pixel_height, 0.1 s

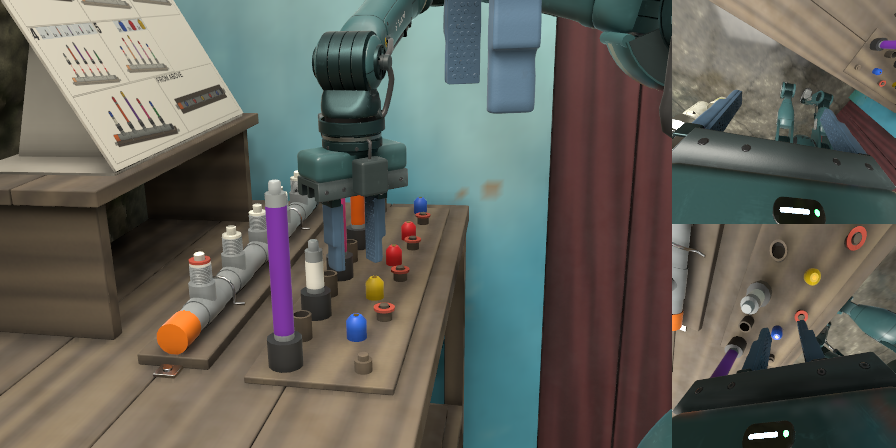R 11 275 780, 0 100 0, 86 0 50, 38. L 77 43 407, 0 100 0, -2 0 100, 110. Base. Camera 365, -1 29 96, 100 4 0

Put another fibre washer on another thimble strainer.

R378276060500500499501 L482072321 B500500500
